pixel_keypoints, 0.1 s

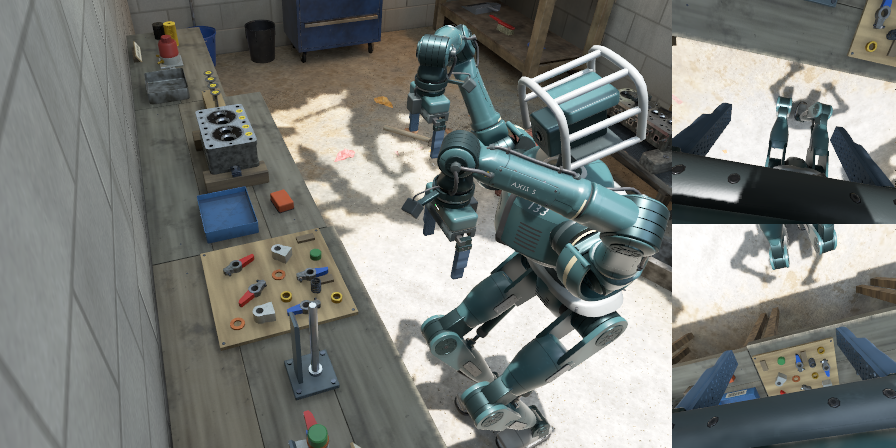R 202 -195 1248, 0 76 65, 29 62 -73, 110. L 196 48 1001, 0 76 65, -29 -62 73, 110. Base. Camera 1844, 0 -76 -65

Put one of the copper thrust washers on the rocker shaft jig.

R592300500 L614460500 B528529500
